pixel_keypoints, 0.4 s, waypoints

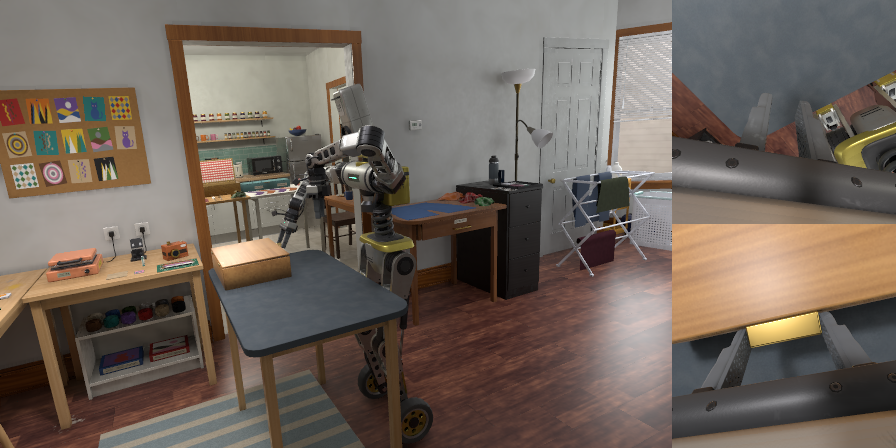R -269 99 2000, -34 94 2, -40 -16 90, 70. L -62 -36 1573, 7 97 22, 36 -23 91, 26. Base. Camera 1416, -7 -97 -21

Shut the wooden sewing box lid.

R453496500447532503443528497 L481439500 B500500500
